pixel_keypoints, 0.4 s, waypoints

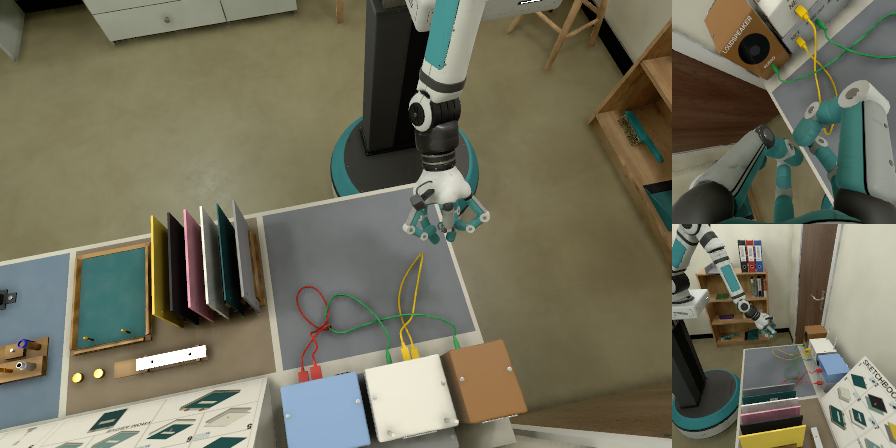R 213 31 814, 17 91 38, -1 -38 92, 30, tips 0 21 118, 26 -8 109, 15 20 146, -15 19 147, -26 -8 108. Base. Camera 927, -4 -40 -91

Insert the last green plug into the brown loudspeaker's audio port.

R603436500620553427597498564t500394530i557482539m534548502r463552500l444481539 B500500500
